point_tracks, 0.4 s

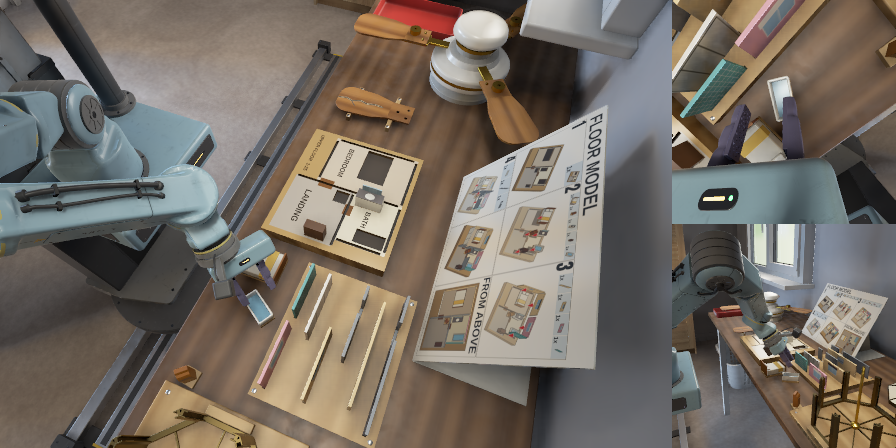R -151 121 638, 32 81 49, -82 50 -29, 39. Base. Camera 688, 0 -50 -87
0: (210.5, 238.4, 0.580)
1: (260.5, 285.6, 0.646)
2: (229.2, 305.1, 0.630)
base: (0.000, 0.000, 0.000)

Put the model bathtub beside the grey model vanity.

0: (208.9, 252.5, 0.595)
1: (258.5, 296.3, 0.663)
2: (228.3, 316.3, 0.645)
